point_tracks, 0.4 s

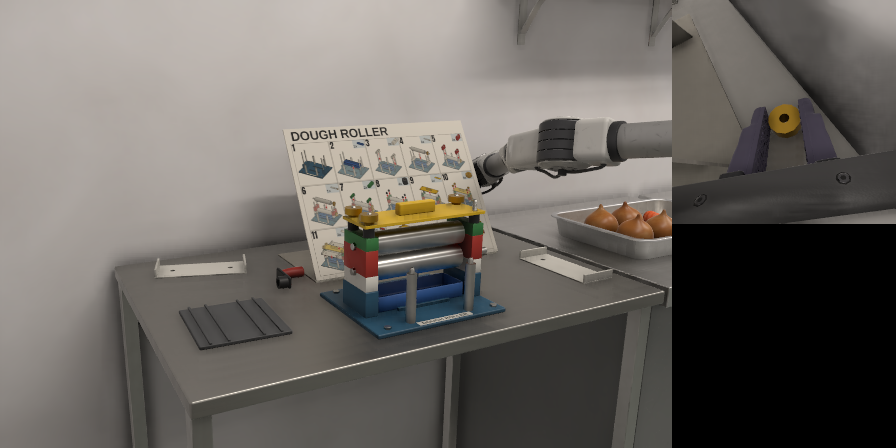R 156 -14 1513, -86 50 6, -8 -25 97, 27. Base. Camera 400, 0 -97 -25
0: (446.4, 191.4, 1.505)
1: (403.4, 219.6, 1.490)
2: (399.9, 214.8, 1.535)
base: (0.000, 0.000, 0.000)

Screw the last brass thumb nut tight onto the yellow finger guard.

0: (475.9, 166.8, 1.492)
1: (432.3, 195.4, 1.492)
2: (430.4, 193.3, 1.512)
